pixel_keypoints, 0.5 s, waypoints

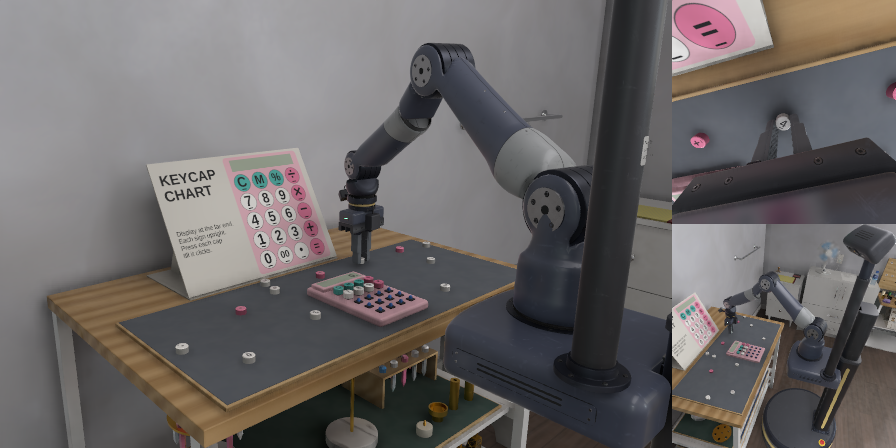R 60 79 1423, -1 96 26, 69 -19 70, 20. Base. Camera 474, 1 -97 -26

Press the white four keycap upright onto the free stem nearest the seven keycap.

R525456442521534447526532440
